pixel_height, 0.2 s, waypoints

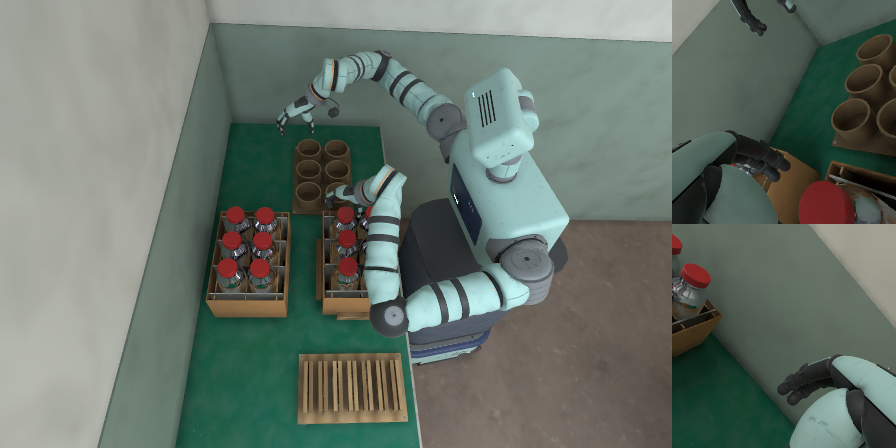R -65 794 823, 0 100 0, -100 0 -6, 68, tips 13 -1 105, 20 79 106, 6 79 106. L 75 854 598, 0 100 -1, 90 0 -44, 67, tips 13 1 105, 20 -79 106, 5 -79 106. Base. Camera 1086, 5 84 54, 100 -6 0

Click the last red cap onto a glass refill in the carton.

R296130292500500500499t501500500i500500500m500500500 L343215254500491500500t500500500i500500500m500500500 B500500500
